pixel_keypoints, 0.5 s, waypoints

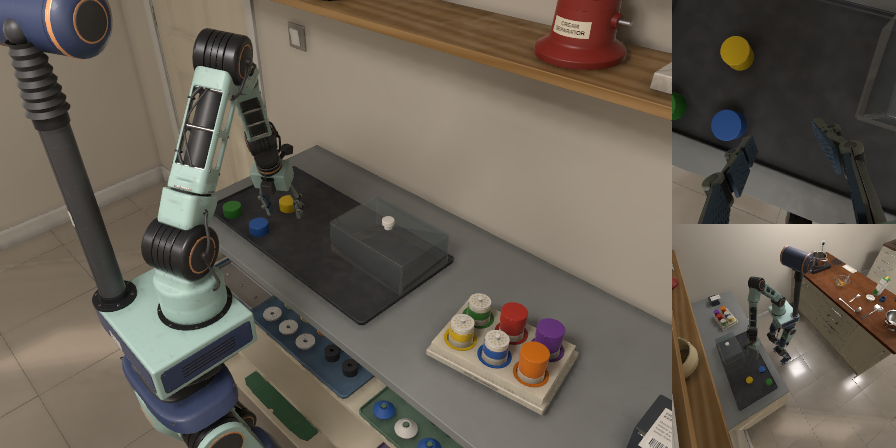R -145 -40 1657, 13 58 80, 96 11 -24, 75. Base. Camera 1865, -5 -81 -59

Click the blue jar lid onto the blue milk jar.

R412433550404475541435473552 B500500500
